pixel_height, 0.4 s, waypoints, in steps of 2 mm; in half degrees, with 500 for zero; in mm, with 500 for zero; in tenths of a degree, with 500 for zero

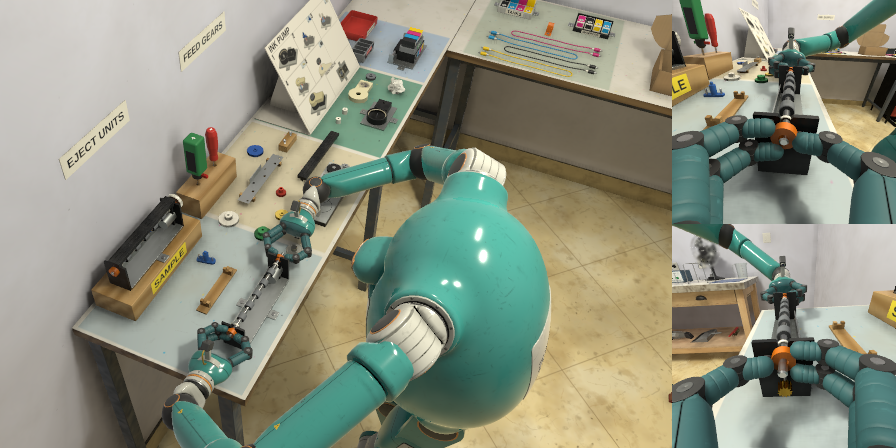R -72 1240 1073, -36 14 -92, -93 0 37, 13, tips 0 -17 127, 12 13 131, -12 13 131. L -160 1243 861, 32 16 93, 94 1 -33, 10, tips 0 16 127, 12 -15 128, -12 -7 128. Base. Camera 2149, 4 72 69, 100 -5 0

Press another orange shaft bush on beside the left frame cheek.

R275263455499499500487t500522487i500479487m500480487 L236324453501501500490t500479488i500521491m500515491 B500500500
